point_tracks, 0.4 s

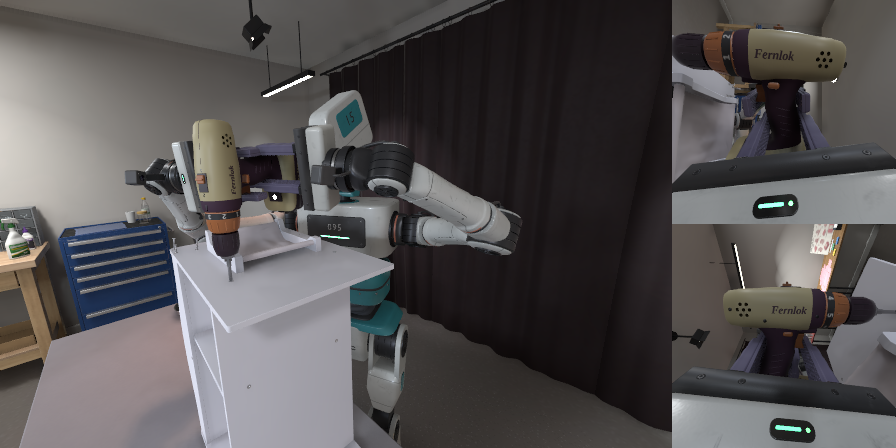R -136 -81 463, 88 7 -47, 9 95 31, 60. L -156 -103 507, -90 -10 42, -8 -91 -40, 47. Base. Camera 703, -3 -98 -22
0: (205.0, 175.3, 0.520)
1: (248.2, 149.4, 0.451)
2: (257.1, 197.9, 0.475)
10: (305.9, 167.6, 0.458)
11: (245.1, 147.6, 0.494)
12: (252.7, 184.3, 0.521)
base: (0.000, 0.000, 0.000)

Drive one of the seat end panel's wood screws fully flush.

0: (205.0, 182.7, 0.516)
1: (245.8, 148.6, 0.441)
2: (259.3, 214.9, 0.477)
10: (305.8, 168.2, 0.452)
11: (244.9, 152.2, 0.492)
12: (252.8, 183.3, 0.516)
